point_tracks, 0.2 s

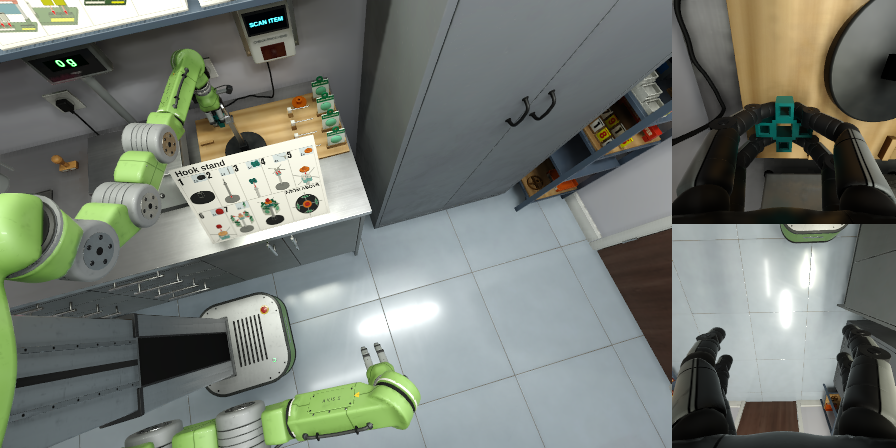R 112 399 803, 2 31 95, -27 -91 31, 126, tips 18 -74 147, 18 74 147, -18 74 147, -18 -74 147. L -432 -395 1154, 3 31 95, 25 92 -31, 11, tips 19 14 146, 18 -14 146, -18 -13 146, -18 14 146. Base. Camera 1032, -2 -31 -95
0: (384.0, 385.0, 0.689)
1: (387.1, 407.2, 0.781)
2: (369.5, 347.3, 0.826)
3: (0.018, -0.074, 0.147)
4: (0.018, 0.074, 0.147)
5: (-0.018, 0.074, 0.147)
6: (-0.018, -0.074, 0.147)
10: (205.7, 94.6, 1.040)
11: (219.9, 120.7, 1.149)
12: (218.8, 113.9, 1.159)
13: (0.019, 0.014, 0.146)
14: (0.018, -0.014, 0.146)
15: (-0.018, -0.013, 0.146)
16: (-0.018, 0.014, 0.146)
base: (0.000, 0.000, 0.000)

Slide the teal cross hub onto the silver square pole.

0: (384.2, 385.0, 0.689)
1: (387.3, 407.2, 0.781)
2: (369.6, 347.3, 0.826)
10: (216.0, 93.7, 1.032)
11: (229.2, 118.6, 1.143)
12: (228.4, 114.2, 1.149)
13: (0.018, -0.012, 0.132)
14: (0.018, 0.022, 0.124)
15: (-0.018, 0.023, 0.123)
16: (-0.018, -0.022, 0.123)
